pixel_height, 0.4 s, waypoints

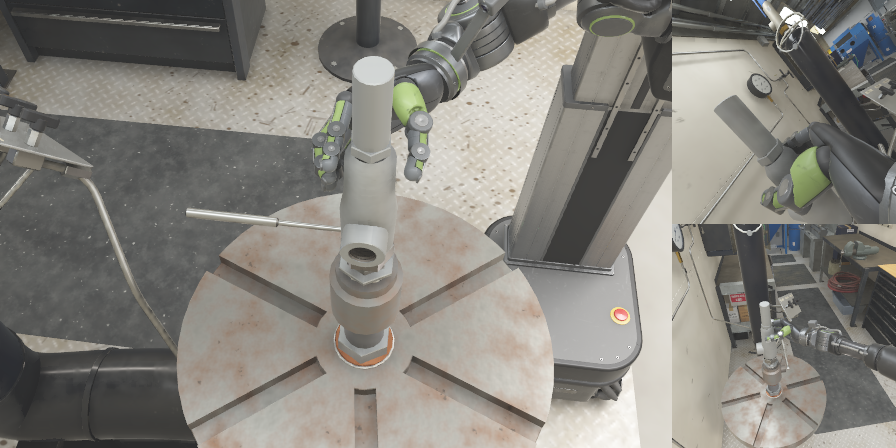R 22 483 396, -5 11 -99, -100 0 5, 61, tips 16 12 113, 24 88 113, 7 89 115, -11 89 111, -28 88 95. Camera 868, -2 83 56, 100 2 0

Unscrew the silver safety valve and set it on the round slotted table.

R369165385500500500492t500505500i500496501m500495500r500496500l500497501
